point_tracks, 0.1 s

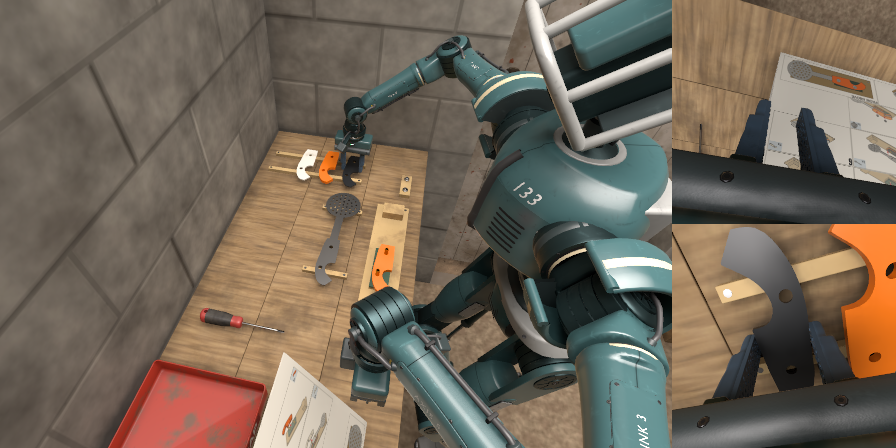R 53 -188 1311, -1 67 75, -97 -19 15, 46. L 50 250 631, -2 66 75, -18 73 -66, 26. Base. Camera 878, 1 -66 -75
0: (353.0, 135.2, 1.222)
1: (361.2, 167.3, 1.306)
2: (341.4, 163.9, 1.316)
10: (374.0, 349.5, 0.541)
11: (364.9, 397.1, 0.616)
12: (368.6, 368.1, 0.646)
base: (0.000, 0.000, 0.000)

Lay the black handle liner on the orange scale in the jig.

0: (353.1, 132.3, 1.213)
1: (359.7, 164.6, 1.298)
2: (342.9, 161.8, 1.306)
